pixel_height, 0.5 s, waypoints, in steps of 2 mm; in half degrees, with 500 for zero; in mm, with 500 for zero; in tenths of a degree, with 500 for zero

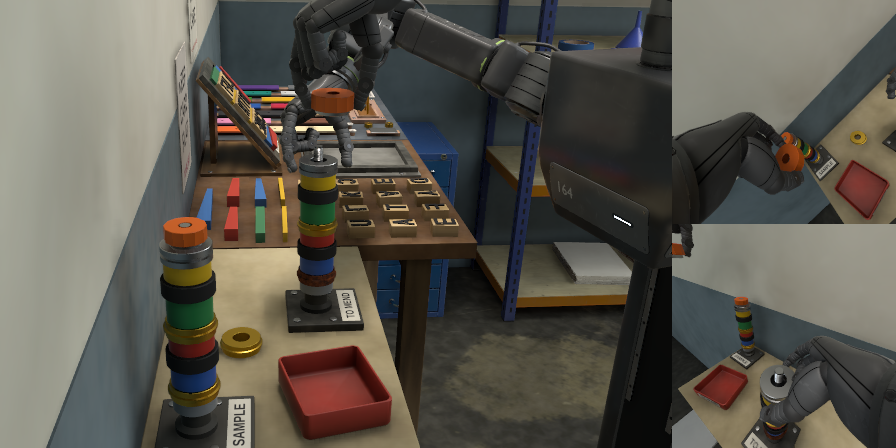R -14 283 868, 21 81 -55, -93 0 -36, 39, tips 13 4 105, 13 74 105, 5 37 63, -9 34 56, -18 33 50. L 0 152 648, 0 100 0, 100 0 0, 20, tips 14 -16 104, 13 -61 105, 5 -37 53, -8 -36 47, -18 -35 42. Base. Camera 1346, 1 39 92, 100 -3 0

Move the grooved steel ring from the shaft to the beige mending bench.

R318160531500500500489t500507500i500490500m500500500r500500500l500500500 L331096597500500500485t501479495i503521493m500500500r500501501l500500500 B500500500
